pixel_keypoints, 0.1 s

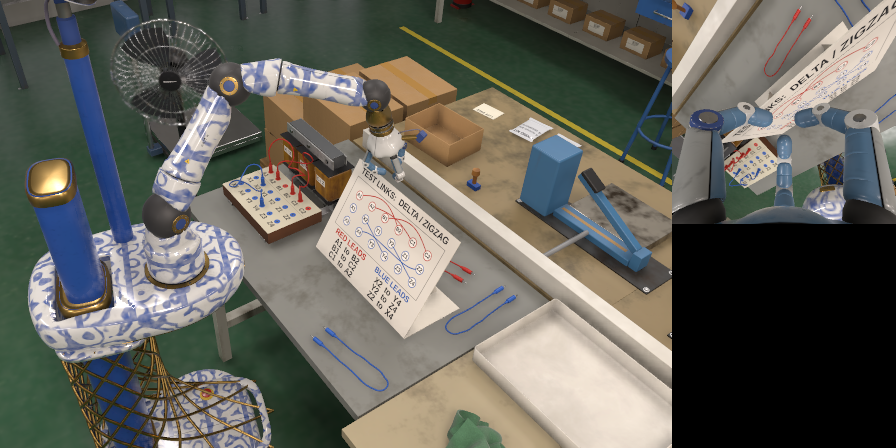R 144 -130 1714, 22 65 73, -58 69 -43, 28, tips 0 -22 133, 19 11 133, -19 11 133. Base. Camera 1359, 1 -76 -65

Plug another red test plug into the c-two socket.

R547371500561412501549434499t500500500i500500500m500500500 B492485500
